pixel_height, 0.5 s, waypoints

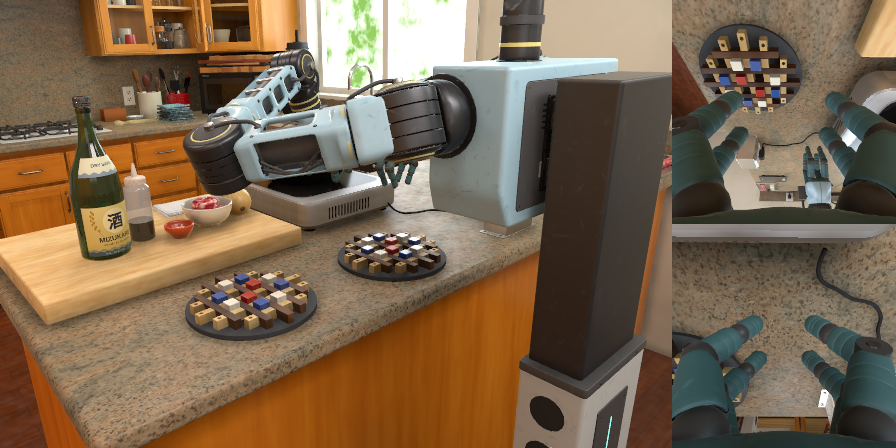R 154 349 1391, 0 100 0, 74 0 67, 34, tips 19 -25 131, 19 25 131, -19 25 131, -19 -25 131. L -24 249 1104, 26 93 24, -67 0 74, 70, tips 19 43 131, 19 -43 131, -19 -43 131, -19 43 131. Base. Camera 469, -1 32 95, 100 2 0

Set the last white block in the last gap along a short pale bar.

R395179120500500500501t500500500i500500500m500499499r500500500 L319160238499500500501t500500500i500500500m500500500r500500500 B500500500
